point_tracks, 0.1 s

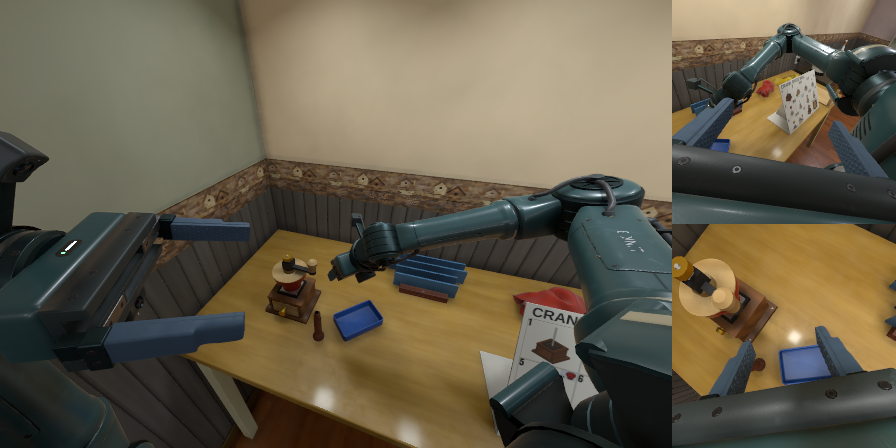R 24 121 588, -27 41 87, 88 -26 40, 70. L -94 41 210, 94 4 34, 27 54 -80, 110. Base. Camera 617, 0 -84 -54
0: (361.9, 256.4, 0.484)
1: (328.9, 275.9, 0.570)
2: (358.9, 263.9, 0.606)
10: (56.2, 272.4, 0.169)
11: (224.8, 332.3, 0.158)
12: (237.9, 228.5, 0.262)
base: (0.000, 0.000, 0.000)

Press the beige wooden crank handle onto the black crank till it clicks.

0: (379.9, 262.4, 0.497)
1: (344.4, 281.5, 0.580)
2: (372.4, 268.4, 0.619)
10: (56.2, 272.4, 0.169)
11: (224.6, 332.2, 0.158)
12: (237.7, 228.5, 0.262)
